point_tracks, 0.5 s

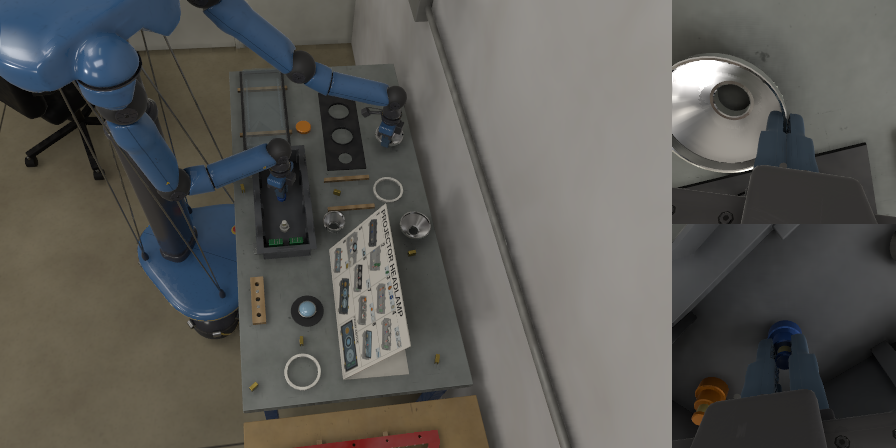R -181 -108 1846, -5 49 87, -38 79 -47, 13. L 176 -289 1965, -6 51 86, -38 78 -50, 3. Base. Camera 1587, 6 -51 -86
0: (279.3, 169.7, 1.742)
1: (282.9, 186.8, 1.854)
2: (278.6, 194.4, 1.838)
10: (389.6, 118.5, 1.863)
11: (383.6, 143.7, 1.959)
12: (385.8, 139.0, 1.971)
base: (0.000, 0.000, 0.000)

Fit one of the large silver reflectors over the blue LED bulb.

0: (279.4, 169.8, 1.742)
1: (283.6, 185.7, 1.857)
2: (278.0, 195.6, 1.836)
10: (389.6, 118.7, 1.864)
11: (383.8, 143.6, 1.961)
12: (385.7, 139.6, 1.971)
